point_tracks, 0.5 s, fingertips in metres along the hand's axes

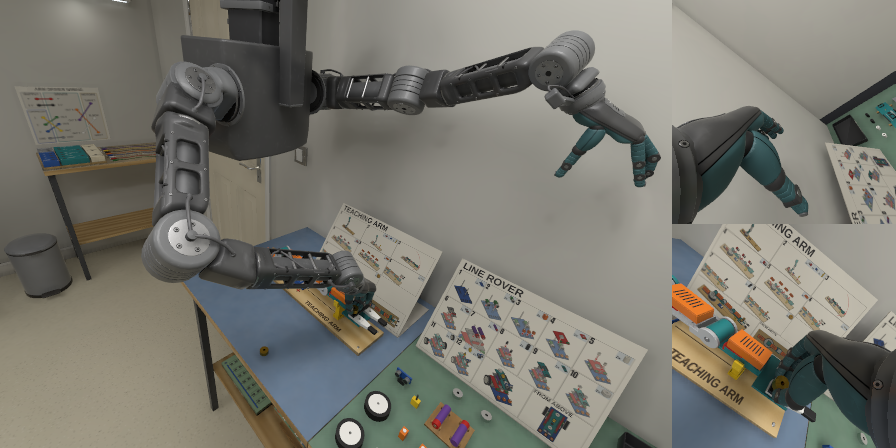R 55 242 883, -11 87 48, 65 -30 70, 16, tips 15 29 124, 23 59 125, 7 60 126, -10 42 56. L 492 -91 569, 15 79 59, -85 -20 49, 96, tips 15 12 123, 21 -106 124, 4 -106 125, -13 -107 122. Base. Camera 1591, 10 -88 -47
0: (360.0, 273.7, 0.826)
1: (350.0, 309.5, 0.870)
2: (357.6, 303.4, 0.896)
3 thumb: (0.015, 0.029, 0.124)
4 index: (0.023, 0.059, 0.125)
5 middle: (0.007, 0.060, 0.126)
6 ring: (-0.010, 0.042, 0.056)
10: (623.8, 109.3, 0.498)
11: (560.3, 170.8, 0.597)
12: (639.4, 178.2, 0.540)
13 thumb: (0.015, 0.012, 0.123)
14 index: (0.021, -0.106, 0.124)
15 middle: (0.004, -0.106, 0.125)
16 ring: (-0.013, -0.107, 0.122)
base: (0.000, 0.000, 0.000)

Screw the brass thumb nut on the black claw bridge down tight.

0: (359.7, 273.8, 0.825)
1: (350.9, 308.1, 0.876)
2: (356.5, 305.3, 0.888)
3 thumb: (0.017, 0.047, 0.118)
4 index: (0.022, 0.051, 0.122)
5 middle: (0.006, 0.048, 0.120)
6 ring: (-0.010, 0.042, 0.057)
10: (624.0, 109.2, 0.498)
11: (560.5, 170.8, 0.597)
12: (639.7, 178.1, 0.540)
